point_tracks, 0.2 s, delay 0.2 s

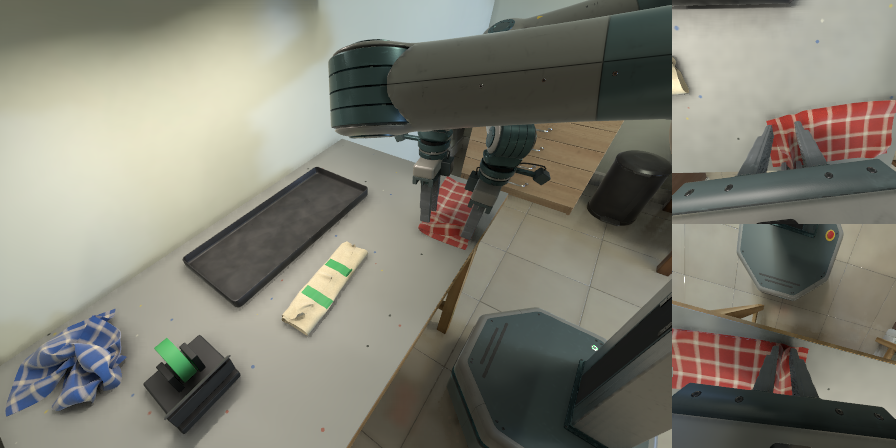R 333 15 809, -2 70 72, -52 61 -60, 20. L 240 -32 836, 12 77 63, 52 -59 62, 40. Base. Camera 1378, -5 -74 -67
0: (484.4, 192.5, 0.723)
1: (469.8, 224.2, 0.821)
2: (465.4, 234.1, 0.796)
10: (430.8, 170.3, 0.761)
11: (431.5, 204.1, 0.855)
12: (423.7, 217.2, 0.818)
base: (0.000, 0.000, 0.000)

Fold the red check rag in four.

0: (482.1, 196.5, 0.715)
1: (468.9, 225.6, 0.819)
2: (462.1, 241.0, 0.783)
10: (430.7, 170.3, 0.761)
11: (431.5, 204.2, 0.855)
12: (423.6, 217.3, 0.818)
